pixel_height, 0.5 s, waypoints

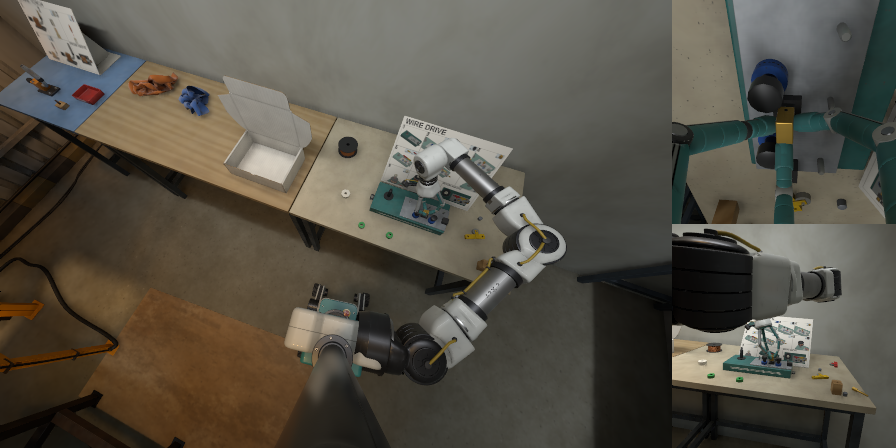R 372 872 384, 29 94 -19, 77 -11 63, 12, tips 0 -11 199, 12 7 199, -11 6 198. Base. Camera 955, -1 93 36, 100 1 0

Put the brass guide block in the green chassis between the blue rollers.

R426212076500500499488t501512496i487489494m509492496 B500500500
